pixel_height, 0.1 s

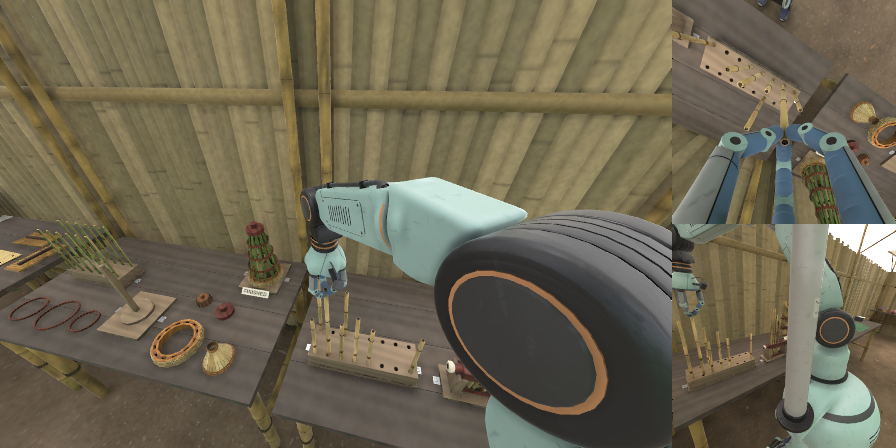R -25 460 384, -1 100 1, -98 -1 19, 6, tips 0 -10 146, 10 5 146, -10 6 146. Base. Head 11 34. Camera 854, 0 56 83, 100 0 0

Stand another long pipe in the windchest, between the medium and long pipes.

R328287416499499500504t500517490i477487484m523487483
